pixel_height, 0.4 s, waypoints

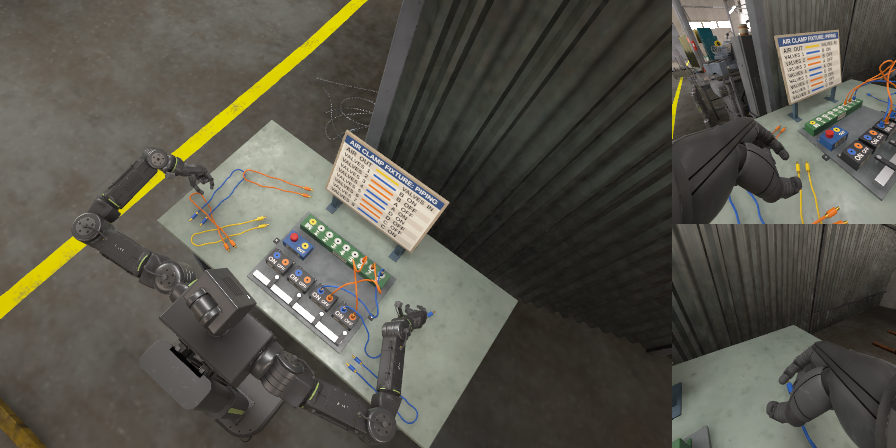R 433 1511 379, 4 77 64, 100 0 -6, 14, tips 12 20 104, 13 58 105, 5 37 62, -8 34 55, -18 32 50. L -326 1370 748, 34 82 -46, -80 0 -60, 14, tips 12 -21 104, 13 -58 105, 5 -36 62, -9 -34 55, -18 -33 50. Base. Camera 1652, 9 90 42, 100 -10 0

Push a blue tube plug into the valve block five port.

R424315076509561497501t500499500i500500500m500500500l500500500 L206188282t500500500i500500500m500501499r500500499l500500500 B500500500
